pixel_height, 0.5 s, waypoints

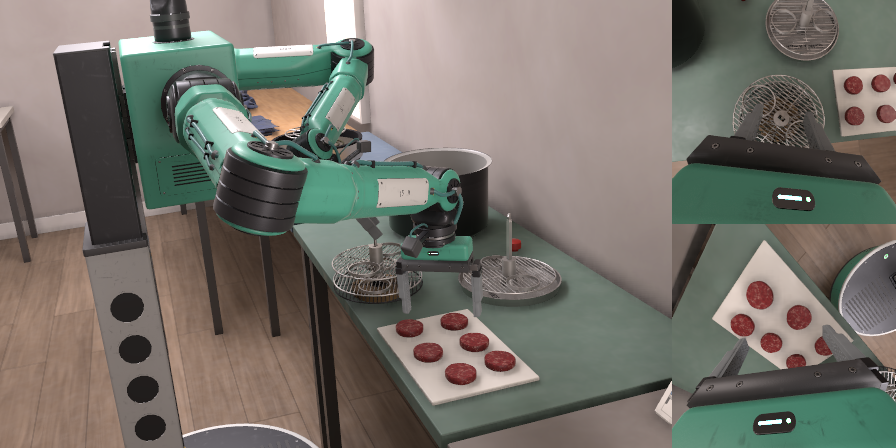R 133 571 1124, 4 100 -3, -94 5 34, 110. L 36 530 1427, 57 82 3, 4 1 -100, 60. Base. Camera 677, -3 34 94, 100 8 0

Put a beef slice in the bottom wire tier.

R448305074503487504500 L373225147500500500500 B500500500
